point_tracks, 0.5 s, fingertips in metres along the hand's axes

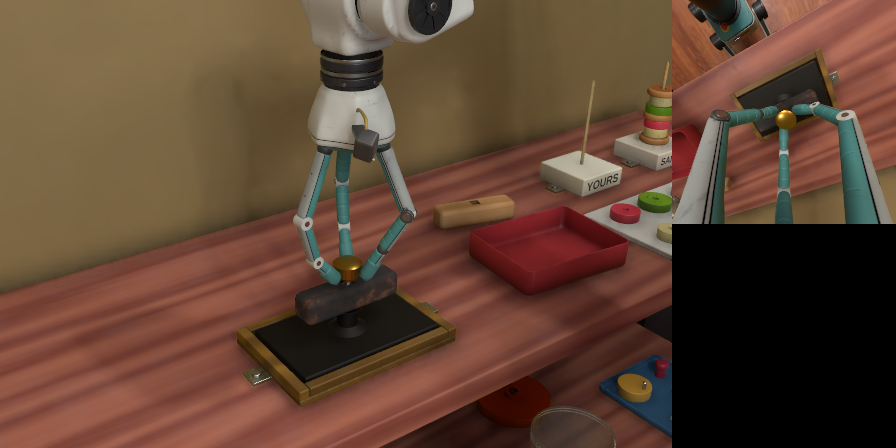R 15 46 864, 0 89 45, -93 -16 33, 27, tips 0 -16 198, 18 11 199, -19 11 199. Camera 526, 0 -89 -45
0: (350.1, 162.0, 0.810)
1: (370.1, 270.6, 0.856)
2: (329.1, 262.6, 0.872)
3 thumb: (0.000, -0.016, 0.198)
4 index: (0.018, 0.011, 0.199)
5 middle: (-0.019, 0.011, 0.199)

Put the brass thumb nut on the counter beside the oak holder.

0: (351.0, 160.7, 0.812)
1: (360.5, 260.4, 0.876)
2: (339.9, 270.6, 0.856)
3 thumb: (0.000, -0.008, 0.197)
4 index: (0.007, 0.003, 0.196)
5 middle: (-0.007, 0.006, 0.196)
